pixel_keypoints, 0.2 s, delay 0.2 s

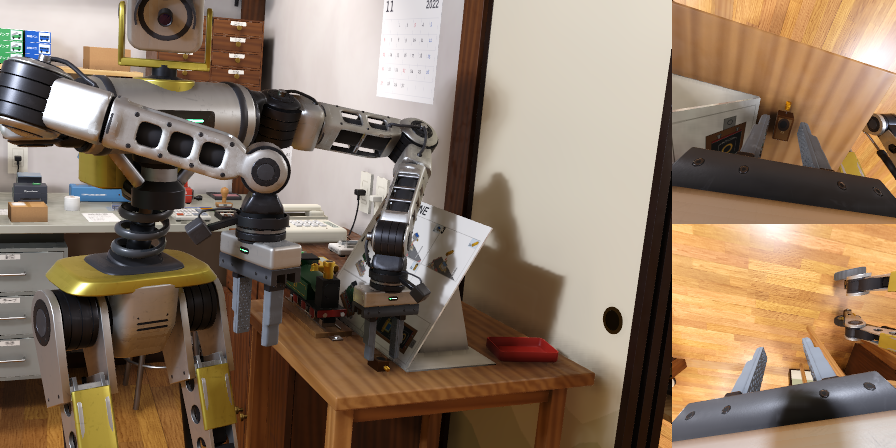R -103 135 1091, -7 98 19, -66 -18 72, 50. L 82 230 1529, -7 98 19, -90 2 -43, 40. Base. Camera 537, 7 -98 -19

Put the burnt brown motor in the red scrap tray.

R424519500436667500403644500 L550603501530701501559697501 B500500500
